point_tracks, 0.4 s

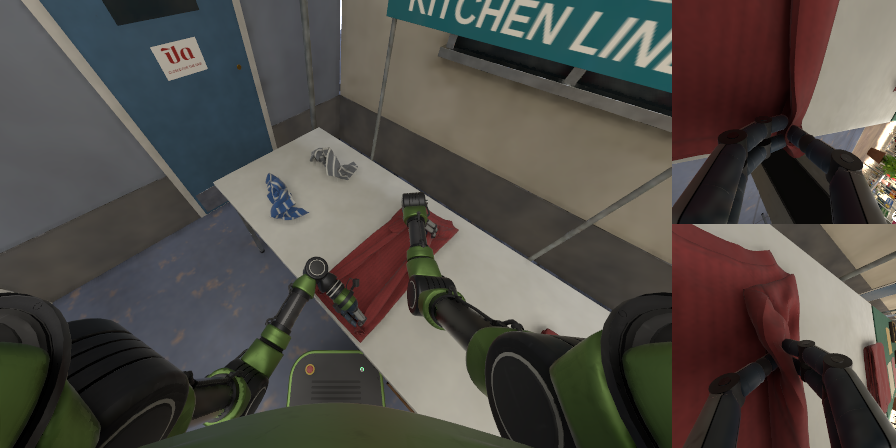R 403 40 953, 73 52 44, 50 3 -87, 0, tips 0 -8 145, 12 5 147, -12 7 148. L 73 329 760, 41 79 46, 67 9 -74, 0, tips 0 10 145, 12 -4 147, -12 -3 146. Base. Head 0 55. Camera 1632, 0 -57 -82
0: (413.4, 217.3, 0.901)
1: (427.7, 232.2, 0.962)
2: (431.8, 232.5, 0.944)
3: (0.000, -0.008, 0.145)
4: (0.012, 0.005, 0.147)
5: (-0.012, 0.007, 0.148)
10: (342.5, 297.7, 0.704)
11: (358.7, 321.3, 0.752)
12: (354.3, 318.9, 0.767)
13: (0.000, 0.010, 0.145)
14: (0.012, -0.004, 0.147)
15: (-0.012, -0.003, 0.146)
base: (0.000, 0.000, 0.000)
head: (0.000, 0.960)

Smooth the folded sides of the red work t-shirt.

0: (412.6, 217.6, 0.906)
1: (427.2, 232.4, 0.965)
2: (431.3, 232.7, 0.948)
3: (0.000, 0.024, 0.124)
4: (0.012, -0.020, 0.132)
5: (-0.012, -0.022, 0.131)
10: (342.0, 297.5, 0.708)
11: (358.4, 321.3, 0.754)
12: (354.1, 319.0, 0.769)
13: (0.000, -0.021, 0.125)
14: (0.012, 0.023, 0.130)
15: (-0.012, 0.021, 0.132)
head: (-0.001, 0.957)
